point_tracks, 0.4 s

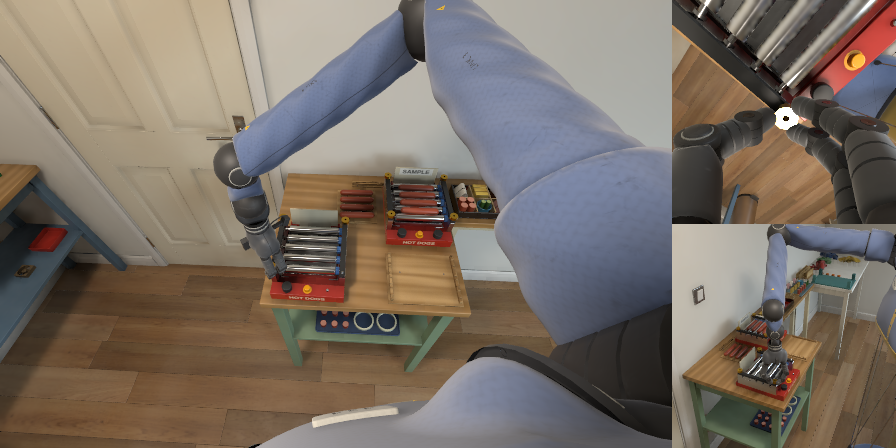R -188 116 874, 1 63 78, 59 63 -51, 12, tips 0 -19 176, 15 17 178, -15 14 178. Base. Head -19 51. Camera 872, 0 -63 -78
0: (261.1, 238.9, 0.781)
1: (266.6, 259.7, 0.882)
2: (272.0, 267.5, 0.866)
3: (0.000, -0.019, 0.176)
4: (0.015, 0.017, 0.178)
5: (-0.015, 0.014, 0.178)
base: (0.000, 0.000, 0.000)
head: (-0.333, 0.887)

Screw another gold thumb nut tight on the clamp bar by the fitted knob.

0: (260.9, 238.3, 0.781)
1: (268.5, 260.2, 0.880)
2: (269.8, 265.9, 0.868)
3: (0.000, 0.005, 0.165)
4: (0.015, -0.005, 0.169)
5: (-0.015, -0.006, 0.169)
